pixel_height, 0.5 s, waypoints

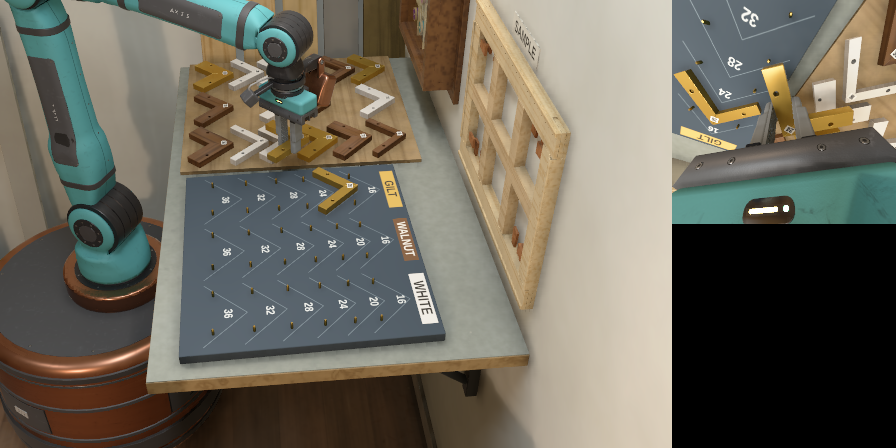R -90 864 1338, 0 100 1, -77 0 64, 23. Camera 946, 0 62 78, 100 0 0

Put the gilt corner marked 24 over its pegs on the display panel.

R311182058499498501477
